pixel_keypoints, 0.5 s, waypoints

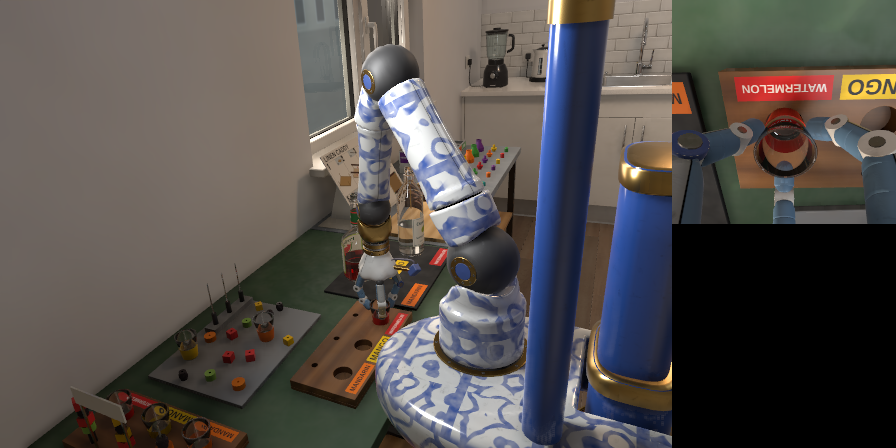R 105 195 1161, 10 91 40, -85 28 -44, 41, tips 0 -27 146, 25 15 146, -25 15 146. Base. Camera 707, -9 -92 -39

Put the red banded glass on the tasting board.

R540557501555616503532631500t500496500i503502500m497502500 B500500500
